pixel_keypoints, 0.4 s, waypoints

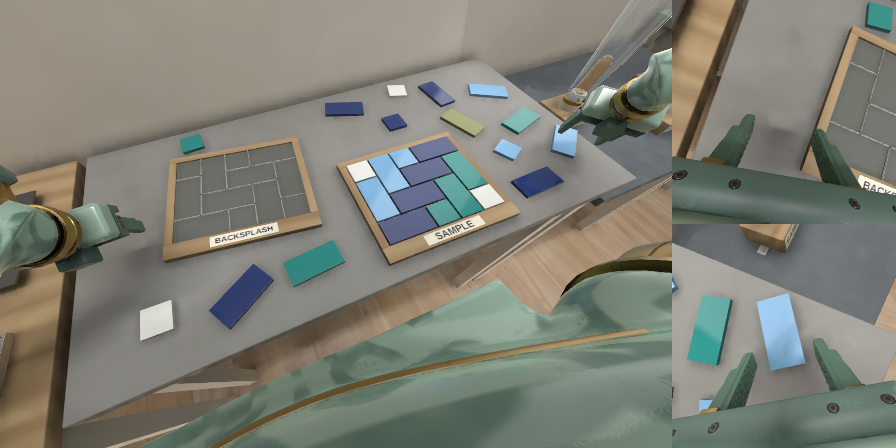R 554 -204 580, 23 8 97, 87 43 -24, 66. L -374 19 433, -22 4 97, 90 -38 22, 66. Base. Head -23 59. Camera 452, 0 -51 -86

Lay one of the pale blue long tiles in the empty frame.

R786315515721348511762367512 L218516500 B500500500
